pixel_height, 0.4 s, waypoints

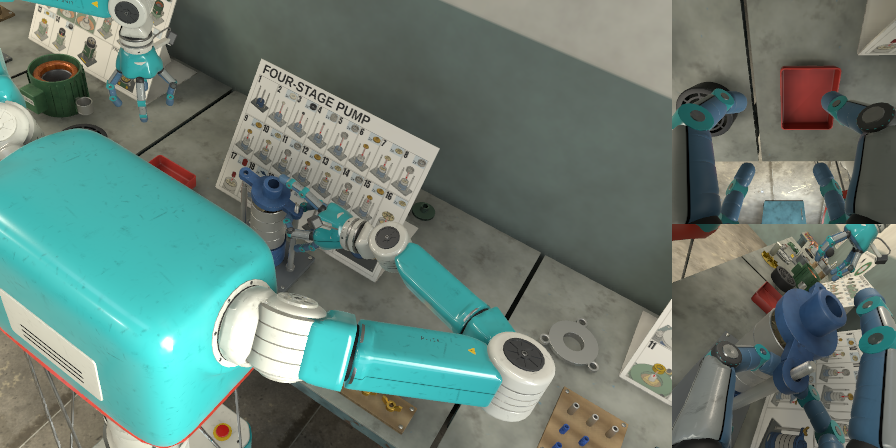R 23 840 782, -81 28 52, 55 1 84, 5, tips 0 -9 112, 76 0 121, 0 9 112, -83 0 118. L -286 805 1024, 0 100 0, 98 0 19, 84, tips 0 49 123, 48 0 123, 0 -48 123, -49 0 123. Base. Camera 1004, 9 74 67, 99 -13 0

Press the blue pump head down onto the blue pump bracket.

R290209175501500500495t500505496i499500500m500494495r506500503 L144100202500500500498t500497500i498500500m500502500r502500500 B500500500
